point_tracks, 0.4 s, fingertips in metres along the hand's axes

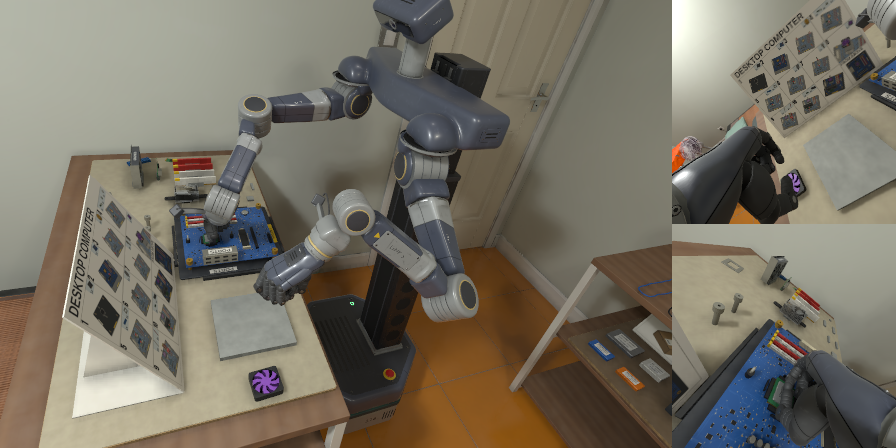R -352 46 1166, -17 79 59, -33 -61 72, 0, tips 18 43 100, 20 55 101, 7 44 69, -10 40 61, -21 39 55. L -109 147 828, -14 80 58, 93 -10 37, 10, tips 18 -29 107, 17 -64 108, 6 -44 74, -10 -40 66, -22 -39 59. Base. Camera 797, 14 -80 -58
0: (209.7, 204.3, 1.095)
1: (210.5, 241.4, 1.159)
2: (209.7, 236.9, 1.173)
3 thumb: (0.018, 0.043, 0.100)
4 index: (0.020, 0.055, 0.101)
5 middle: (0.007, 0.044, 0.069)
6 ring: (-0.010, 0.040, 0.061)
7 little: (-0.021, 0.039, 0.055)
10: (285.0, 250.8, 0.758)
11: (287.8, 295.4, 0.833)
12: (273.3, 297.8, 0.822)
13 thumb: (0.018, -0.029, 0.107)
14 index: (0.017, -0.064, 0.108)
15 middle: (0.006, -0.044, 0.074)
16 ring: (-0.010, -0.040, 0.066)
17 little: (-0.022, -0.039, 0.059)
base: (0.000, 0.000, 0.000)

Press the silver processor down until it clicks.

0: (208.6, 204.7, 1.096)
1: (210.8, 243.4, 1.154)
2: (209.5, 236.4, 1.177)
3 thumb: (0.017, 0.027, 0.107)
4 index: (0.017, 0.069, 0.108)
5 middle: (0.007, 0.044, 0.073)
6 ring: (-0.010, 0.040, 0.065)
7 little: (-0.021, 0.040, 0.058)
10: (282.5, 251.6, 0.757)
11: (285.9, 296.1, 0.832)
12: (271.3, 298.6, 0.821)
17 little: (-0.021, -0.039, 0.059)
